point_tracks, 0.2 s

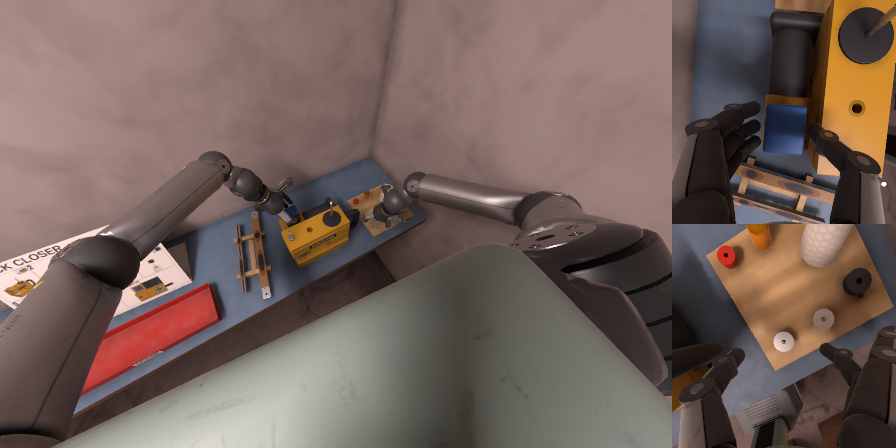R 177 -20 912, -3 22 98, 100 -6 4, 88, tips 0 -56 145, 23 101 130, 0 49 147, -23 102 129. L -169 -42 802, 33 29 90, 52 74 -43, 54, tips 0 37 144, 23 -35 147, 0 -35 147, -23 -35 147. Base. Camera 842, 0 -52 -85
0: (385.8, 209.9, 0.795)
1: (365.4, 218.9, 0.909)
2: (391.6, 217.2, 0.914)
3: (0.000, -0.056, 0.145)
4: (0.023, 0.101, 0.130)
5: (0.000, 0.049, 0.147)
6: (-0.023, 0.102, 0.129)
10: (267.8, 198.3, 0.694)
11: (292.4, 218.9, 0.786)
12: (283.5, 204.0, 0.818)
13: (0.000, 0.037, 0.144)
14: (0.023, -0.035, 0.147)
15: (0.000, -0.035, 0.147)
16: (-0.023, -0.035, 0.147)
base: (0.000, 0.000, 0.000)

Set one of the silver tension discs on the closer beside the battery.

0: (384.1, 208.4, 0.797)
1: (366.0, 217.4, 0.913)
2: (388.0, 216.0, 0.916)
3: (0.000, -0.049, 0.145)
4: (0.023, 0.103, 0.129)
5: (0.000, 0.037, 0.147)
10: (266.2, 195.4, 0.682)
11: (292.5, 218.2, 0.770)
12: (281.6, 200.0, 0.809)
13: (0.000, 0.045, 0.145)
14: (0.023, -0.042, 0.147)
15: (0.000, -0.042, 0.147)
16: (-0.023, -0.042, 0.147)
